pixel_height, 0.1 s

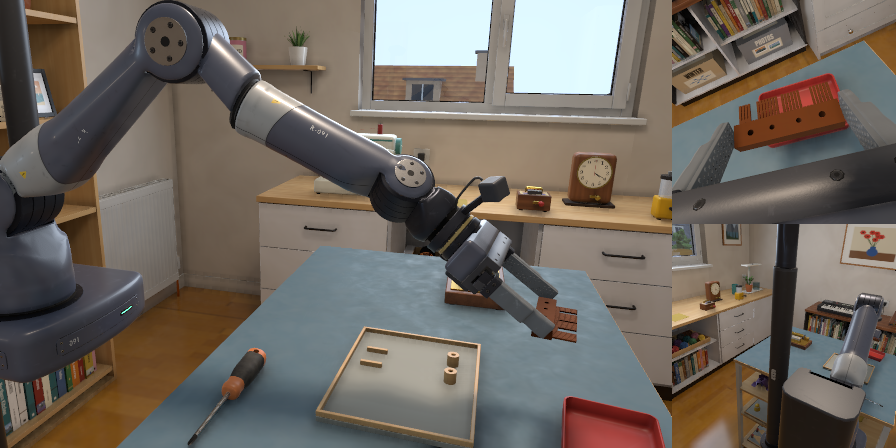R 254 250 574, 75 57 -33, -41 2 -91, 95. Base. Camera 422, 0 26 97, 100 -2 0

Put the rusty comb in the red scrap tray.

R540320153500500500491 B500500500
